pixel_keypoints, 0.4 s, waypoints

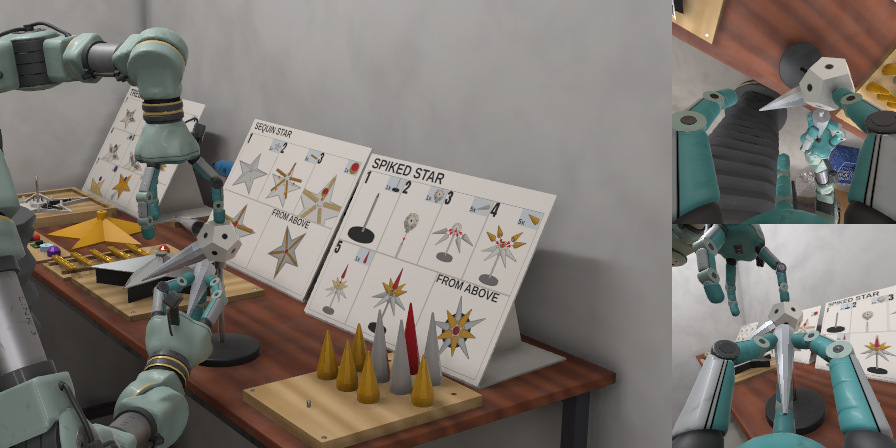R -198 91 1563, 17 -65 74, 84 49 24, 17, tips 0 -17 146, 15 9 146, -13 8 146. L -244 -8 1624, 6 97 25, 99 -8 7, 115, tips 0 67 147, 57 -33 147, -56 -33 147. Base. Camera 595, 0 -97 -25

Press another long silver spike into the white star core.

R344683501353582501378602501t500526484i466481472m532481474 L334385502377501502297504502t500493502i500500500m500500500 B500500500
